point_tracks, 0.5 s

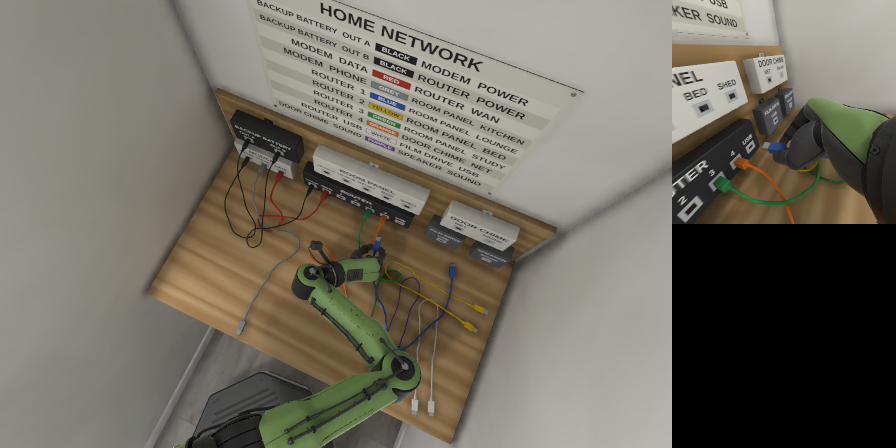R 102 66 1183, 36 -40 84, 93 22 -29, 3, tips 17 34 124, 16 60 126, 6 45 63, -10 43 55. Base. Camera 2063, -1 -31 -95
0: (359.5, 270.8, 1.081)
1: (369.7, 247.3, 1.186)
2: (378.1, 249.3, 1.179)
3: (0.017, 0.034, 0.124)
4: (0.016, 0.060, 0.126)
5: (0.006, 0.045, 0.063)
6: (-0.010, 0.043, 0.055)
base: (0.000, 0.000, 0.000)

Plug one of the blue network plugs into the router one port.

0: (359.3, 270.9, 1.082)
1: (370.2, 247.5, 1.185)
2: (377.5, 249.2, 1.179)
3: (0.017, 0.047, 0.120)
4: (0.018, 0.047, 0.121)
6: (-0.010, 0.042, 0.056)
base: (0.000, 0.000, 0.222)
